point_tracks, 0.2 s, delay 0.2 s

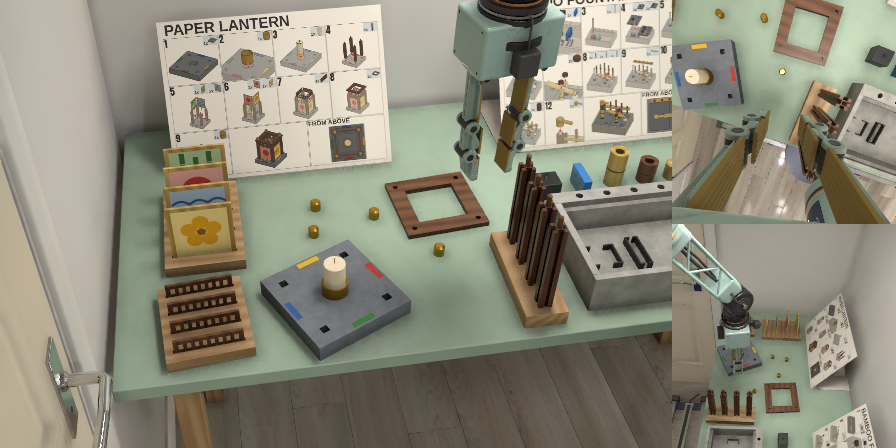R 225 -99 1264, -1 75 66, 93 -23 28, 45. Base. Camera 1019, -1 -75 -66
0: (498.0, 86.8, 1.185)
1: (467.1, 161.0, 1.255)
2: (506.0, 151.9, 1.273)
base: (0.000, 0.000, 0.000)

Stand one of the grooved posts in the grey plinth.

0: (550.0, 77.0, 1.194)
1: (515.8, 148.4, 1.270)
2: (558.0, 144.3, 1.277)
